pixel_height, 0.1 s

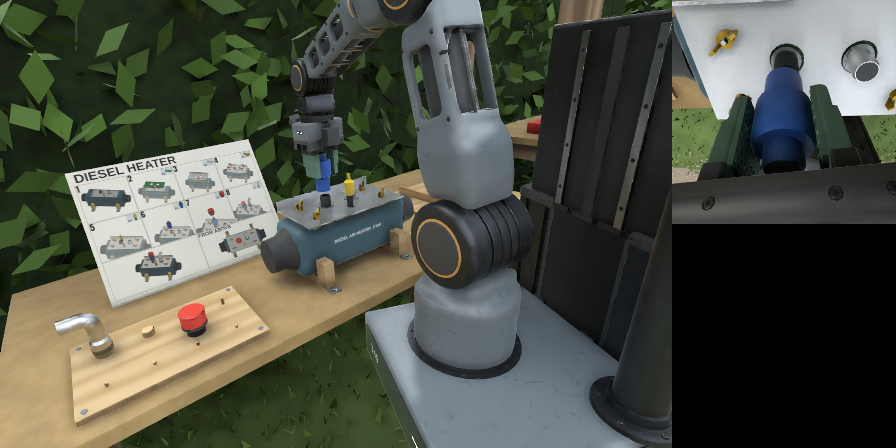R -48 212 790, 0 100 0, 72 0 69, 38. Base. Camera 429, -3 40 92, 100 8 0

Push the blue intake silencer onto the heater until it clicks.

R322169214500500500462 B500500500
